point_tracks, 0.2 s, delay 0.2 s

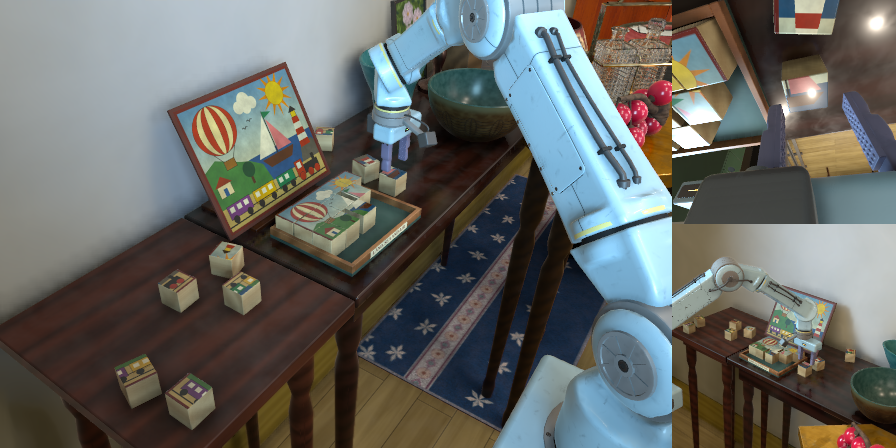R 99 -115 1097, -1 83 56, 62 -43 66, 48. Base. Camera 595, 1 -82 -57
0: (391.1, 103.0, 1.030)
1: (376.7, 169.4, 1.074)
2: (396.7, 156.3, 1.119)
base: (0.000, 0.000, 0.000)

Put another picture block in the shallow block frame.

0: (390.0, 114.4, 1.041)
1: (375.6, 179.6, 1.085)
2: (395.7, 166.2, 1.130)
